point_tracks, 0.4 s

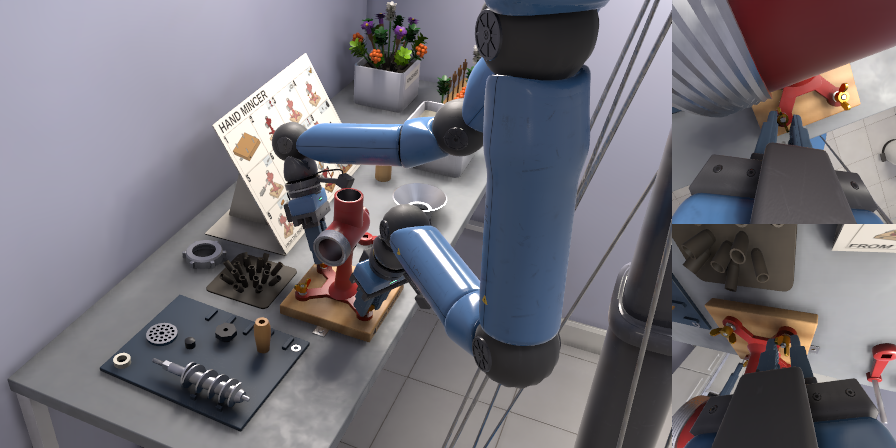R -25 59 1437, 26 95 18, 24 -24 94, 20. L 56 140 1317, -23 60 77, 82 -30 48, 20. Base. Camera 901, 1 -83 -55
0: (305.5, 194.1, 1.416)
1: (319.2, 256.8, 1.418)
2: (324.7, 250.9, 1.456)
10: (385.8, 264.6, 1.225)
11: (376.0, 298.4, 1.327)
12: (357.6, 306.5, 1.308)
base: (0.000, 0.000, 0.000)

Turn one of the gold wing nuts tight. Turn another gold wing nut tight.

0: (305.8, 194.1, 1.416)
1: (312.8, 257.1, 1.430)
2: (331.1, 250.5, 1.445)
10: (385.5, 264.6, 1.225)
11: (376.8, 306.0, 1.318)
12: (355.5, 298.3, 1.317)
